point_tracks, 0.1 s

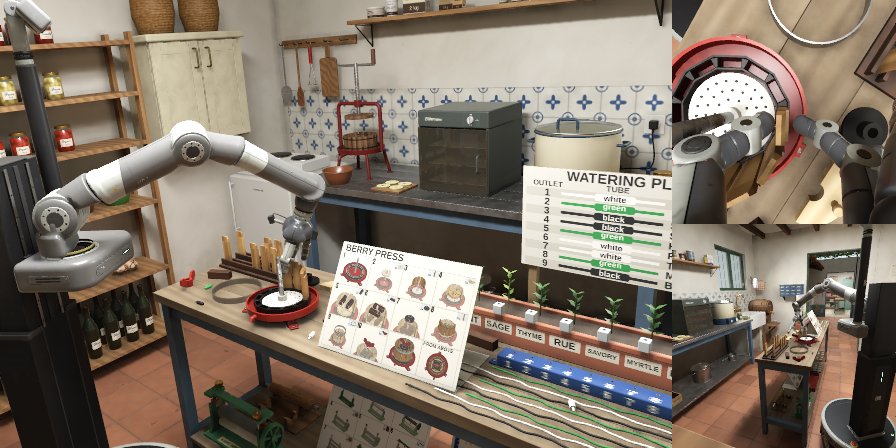R -159 135 1858, -29 89 36, 21 -31 93, 18, tips 0 -22 175, 30 111 168, 0 20 178, -30 106 170. Base. Camera 799, -8 -95 -30
0: (295.8, 232.1, 1.814)
1: (284.3, 266.8, 1.840)
2: (287.7, 262.3, 1.875)
3: (0.000, -0.022, 0.175)
4: (0.030, 0.111, 0.168)
5: (0.000, 0.020, 0.178)
6: (-0.030, 0.106, 0.170)
base: (0.000, 0.000, 0.000)

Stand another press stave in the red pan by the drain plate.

0: (295.8, 232.1, 1.814)
1: (284.1, 267.0, 1.838)
2: (287.8, 262.2, 1.877)
3: (0.000, -0.023, 0.175)
4: (0.030, 0.121, 0.160)
6: (-0.030, 0.121, 0.160)
